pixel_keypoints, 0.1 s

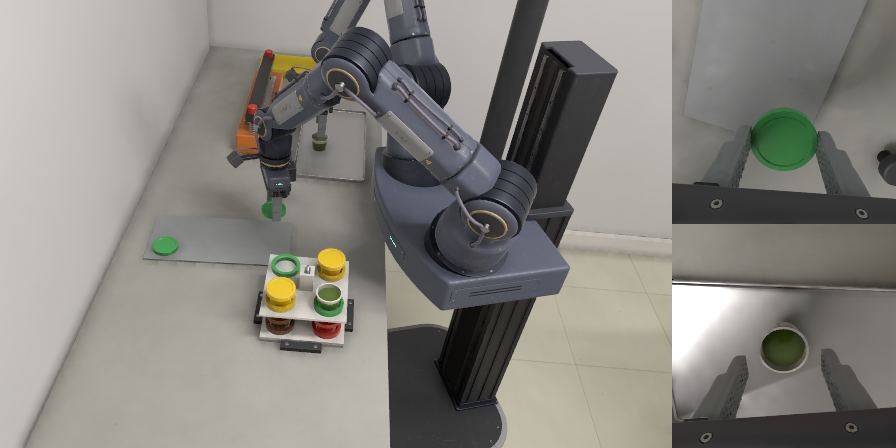R -42 -268 1679, -8 76 65, -7 -65 76, 62. L -140 -39 1391, -8 76 65, -25 -64 72, 54. Base. Camera 962, 8 -76 -65

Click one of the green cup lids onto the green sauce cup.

R487293500485365500483341500 L441382466438437467443464470 B500500500
